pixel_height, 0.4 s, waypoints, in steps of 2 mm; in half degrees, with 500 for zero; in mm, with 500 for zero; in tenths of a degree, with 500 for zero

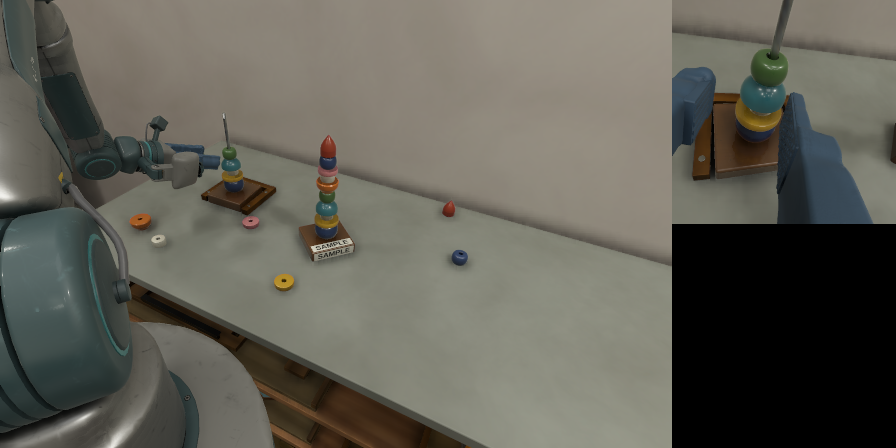R -277 436 812, 66 38 65, 70 1 -72, 51. Base. Camera 1352, 2 60 80, 100 -4 0

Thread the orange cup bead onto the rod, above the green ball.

R175183443500500500517 B500500500
